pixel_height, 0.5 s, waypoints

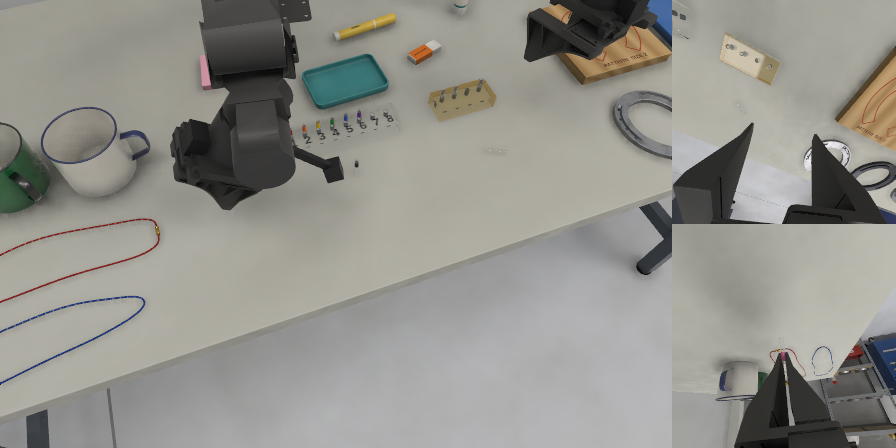R -144 539 355, -56 82 -14, 26 1 -97, 5. L 294 479 579, 0 100 -6, 82 3 57, 75. Camera 607, -1 86 51, 100 1 0

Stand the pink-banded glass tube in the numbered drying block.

R254170090499462500497
